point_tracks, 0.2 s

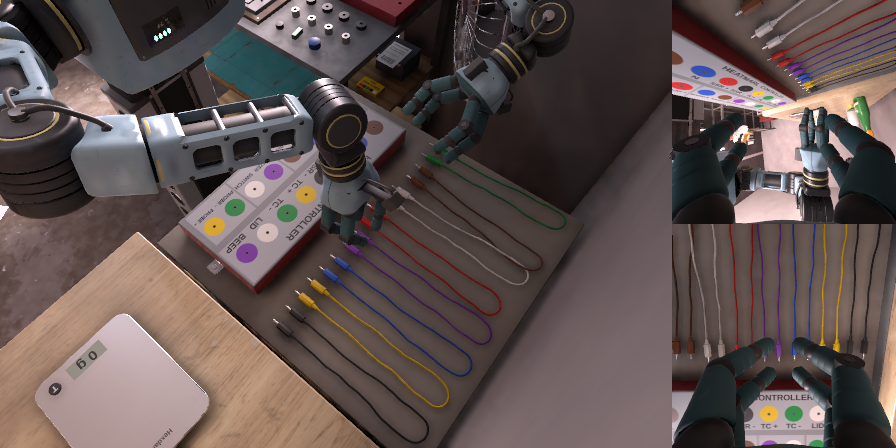R 37 4 705, 19 59 78, -64 68 -36, 18, tips 19 -17 131, 19 17 131, -19 17 131, -19 -17 131. L 152 -150 732, -72 62 30, 37 72 -59, 84, tips 19 50 131, 19 -50 131, -19 -50 131, -19 50 131. Base. Camera 751, -4 -49 -87
0: (345.2, 173.1, 0.611)
1: (365.9, 217.2, 0.712)
2: (350.8, 233.7, 0.698)
3: (0.019, -0.017, 0.131)
4: (0.019, 0.017, 0.131)
5: (-0.019, 0.017, 0.131)
6: (-0.019, -0.017, 0.131)
10: (490.3, 76.6, 0.695)
11: (445.7, 150.2, 0.701)
12: (413.9, 111.8, 0.763)
13: (0.019, 0.050, 0.131)
14: (0.019, -0.050, 0.131)
15: (-0.019, -0.050, 0.131)
16: (-0.019, 0.050, 0.131)
base: (0.000, 0.000, 0.000)

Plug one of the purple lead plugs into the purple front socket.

0: (355.3, 194.7, 0.659)
1: (374.2, 232.9, 0.760)
2: (360.1, 248.9, 0.746)
10: (489.2, 82.4, 0.706)
11: (447.1, 154.8, 0.705)
12: (412.6, 117.3, 0.766)
14: (0.019, -0.051, 0.131)
15: (-0.019, -0.051, 0.131)
16: (-0.019, 0.051, 0.131)
